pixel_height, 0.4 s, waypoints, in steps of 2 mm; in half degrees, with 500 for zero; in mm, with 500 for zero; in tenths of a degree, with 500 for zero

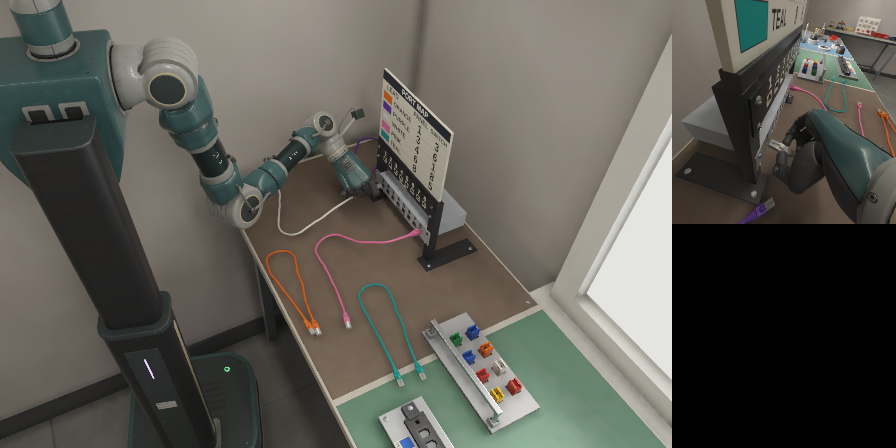R 99 1018 1078, 46 88 14, 40 -6 -92, 2, tips 19 35 106, 18 58 108, 6 46 61, -10 44 55, -23 42 50. Base. Camera 1908, 0 73 68, 100 0 0

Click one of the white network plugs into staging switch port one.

R371191445498491509498t501510495i502490494m500500500r500500500l500500501 B500500500
